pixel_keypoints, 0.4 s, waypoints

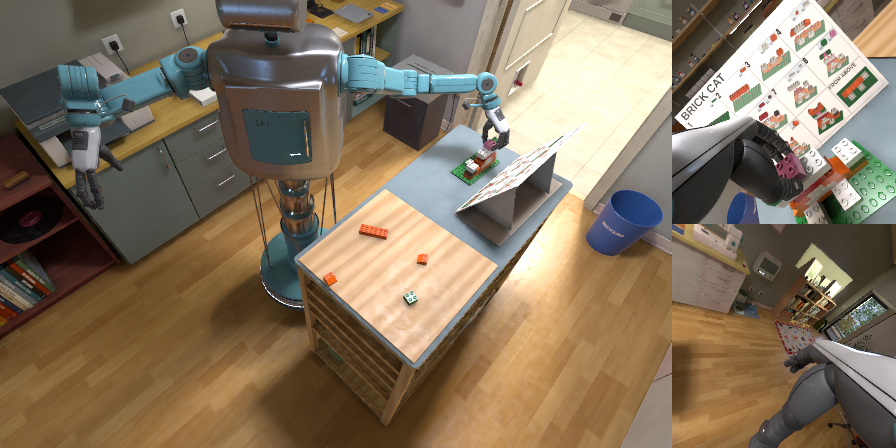R -523 -90 899, 1 60 80, -8 80 -60, 96, tips 15 -12 123, 21 106 124, 4 106 125. L 571 -294 1441, 1 61 80, -65 -60 46, 27, tips 15 -24 125, 24 -65 126, 6 -67 125. Base. Camera 1099, -1 -61 -80

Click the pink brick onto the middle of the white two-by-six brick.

R246381500 L663341503649377500657384505t501490498i499506498m500504499 B500500500
